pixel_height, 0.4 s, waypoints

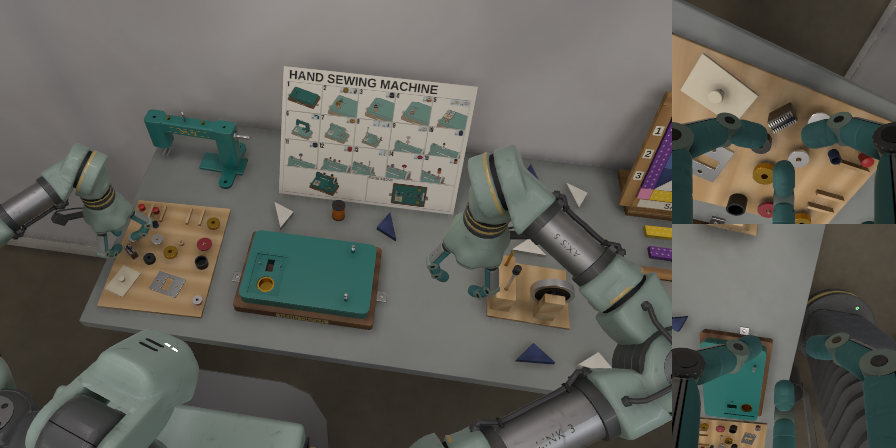R 209 756 419, 0 100 0, -48 0 -88, 41, tips 0 -29 147, 25 15 146, -25 15 146. L -445 984 624, 0 100 0, -71 0 70, 30, tips 0 23 132, 20 -11 132, -20 -12 133. Base. Camera 1047, 1 83 56, 100 -1 0

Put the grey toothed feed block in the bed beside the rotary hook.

R462274290500500500501t500501499i500500500m500500500 L128249023500500500501t500500500i500500500m500500499 B500500500
